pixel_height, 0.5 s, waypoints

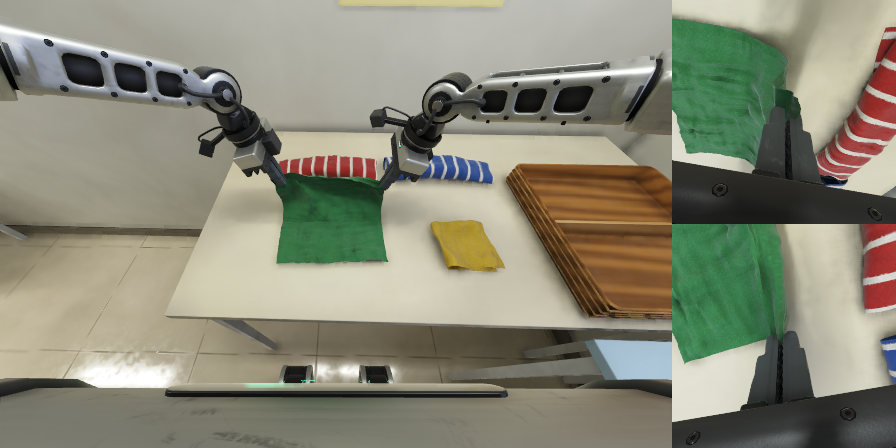R 116 370 386, -28 95 10, 6 -8 99, 2. L -130 364 390, 29 95 7, 2 -8 100, 2. Base. Head 0 54. Camera 494, 0 81 58, 100 0 0

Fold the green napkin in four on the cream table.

R386194116510504504498 L276190127509497495499 B500500500
